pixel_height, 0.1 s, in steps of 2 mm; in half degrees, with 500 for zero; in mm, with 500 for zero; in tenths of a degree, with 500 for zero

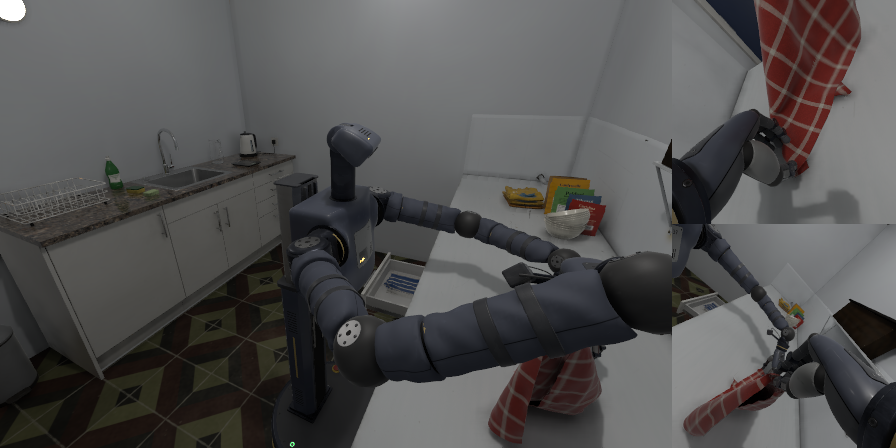R 355 322 376, 22 94 27, 39 -34 86, 0, tips 15 38 125, 22 52 126, 1 52 127, -12 47 121, -28 48 110. L 569 611 565, 0 100 -3, 2 3 100, 29, tips 15 -25 124, 21 -68 125, 4 -68 125, -13 -69 122, -28 -70 109. Base. Camera 1525, -1 41 91, 100 1 0

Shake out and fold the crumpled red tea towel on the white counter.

R565310601t503532485i497482492m503489494r500500500l500500500 L563353453500500500501t500500500m500500500r500501500l500500500 B500500500
